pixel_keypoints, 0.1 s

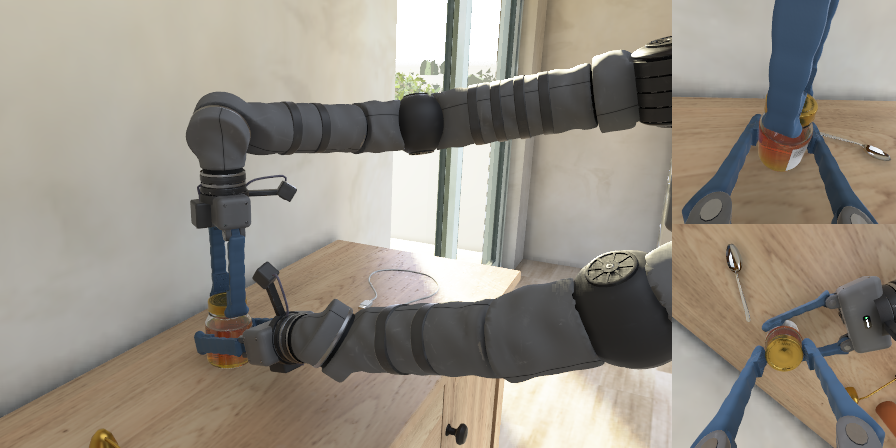R -160 109 867, -1 96 28, 47 25 -84, 57. L -167 168 888, -68 11 73, 71 -19 68, 65. Camera 445, 0 -96 -27

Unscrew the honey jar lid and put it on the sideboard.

R389492500378600484408615517 L436669496412653494371675505
